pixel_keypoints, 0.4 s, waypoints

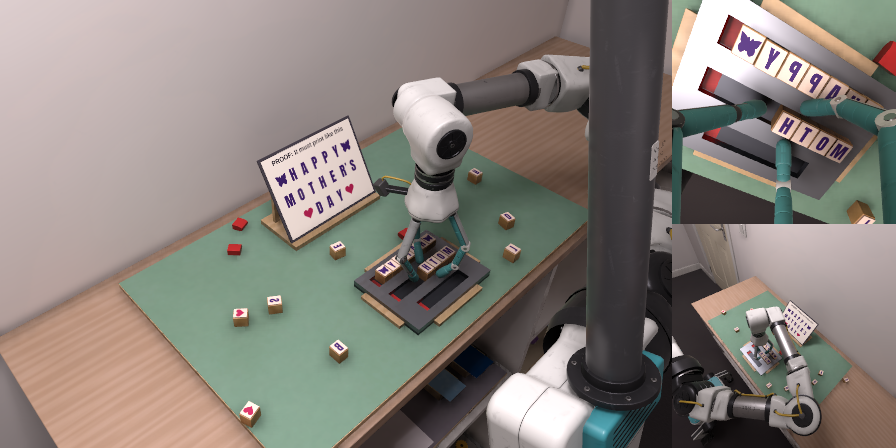R 157 79 1029, 4 73 69, 73 -49 47, 38, tips 0 -25 199, 21 12 199, -23 13 199. Base. Camera 780, 0 -75 -66

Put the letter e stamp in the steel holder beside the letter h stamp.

R594479488576569488600541491t500500500i502503501m500500500 B500499500
